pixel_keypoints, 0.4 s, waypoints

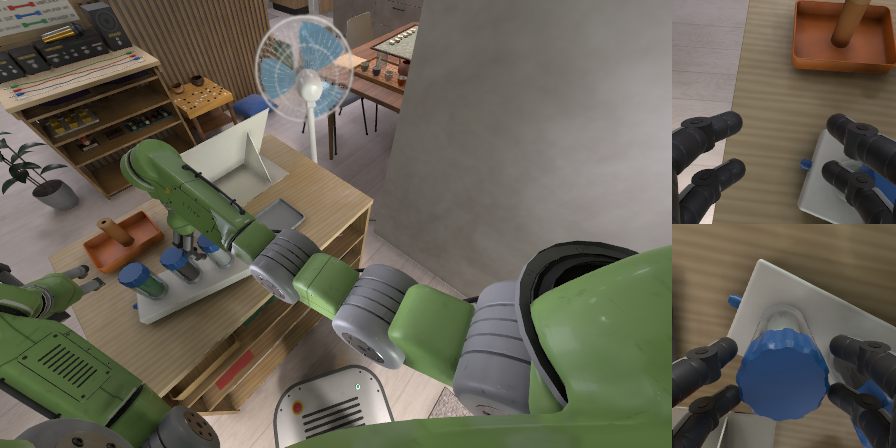R -331 45 659, 0 60 80, -54 68 -50, 60, tips 19 -38 147, 18 38 147, -18 39 146, -18 -38 147. L -566 149 535, -48 13 87, 64 -63 45, 55, tips 18 35 147, 18 -36 146, -18 -35 147, -18 36 147. Base. Camera 713, 0 -59 -81

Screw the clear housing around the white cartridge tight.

R352482500374508501373542499t500500500i500501499m500500500r500499500 L204614500256583502213625497t500500500i500500500m500500500r500500500 B500500500
